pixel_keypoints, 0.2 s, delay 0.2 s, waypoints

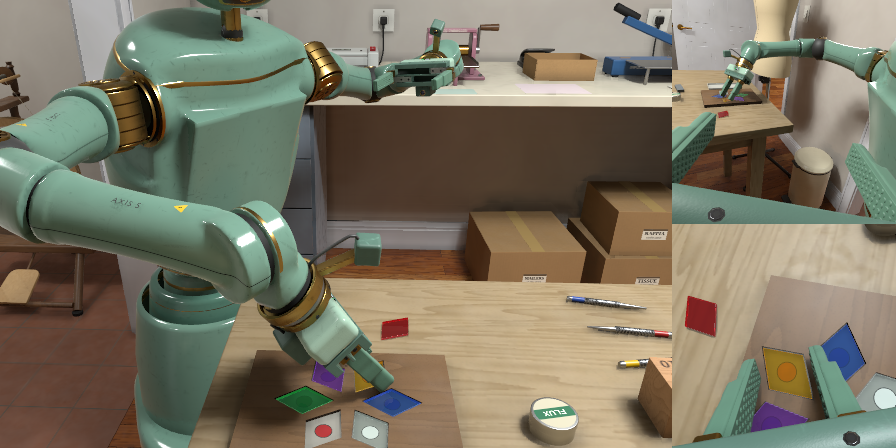R 37 153 610, 56 62 55, 40 39 -83, 42. L 134 -268 1070, -49 43 -76, -86 -10 50, 110. Camera 425, -1 -91 -42

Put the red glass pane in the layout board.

R476572521524639525554692512 L591269500
